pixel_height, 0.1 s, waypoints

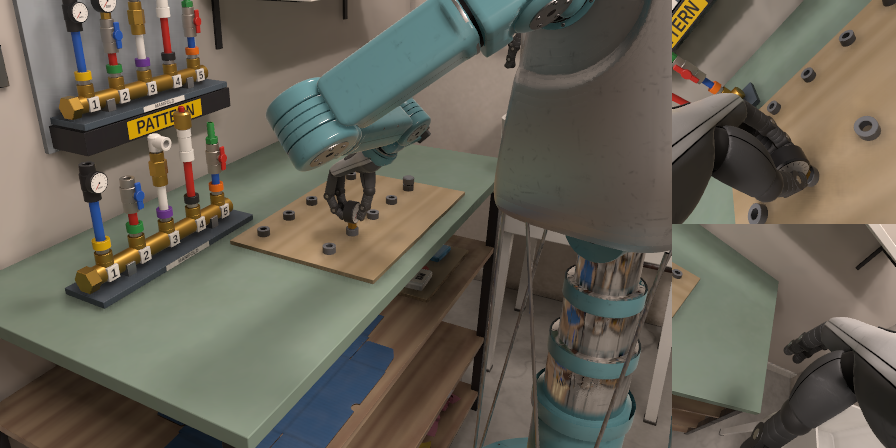R 420 269 1367, 0 100 0, -64 0 77, 96, tips 15 -12 123, 21 106 124, 4 106 125. L 26 475 1071, 0 100 0, 87 0 -50, 17, tips 15 -30 125, 21 -62 126, 4 -62 126. Base. Camera 529, 0 42 91, 100 1 0

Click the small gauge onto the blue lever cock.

R532065261 L351210055500500500485t500501500i500505500m500500500 B500500499
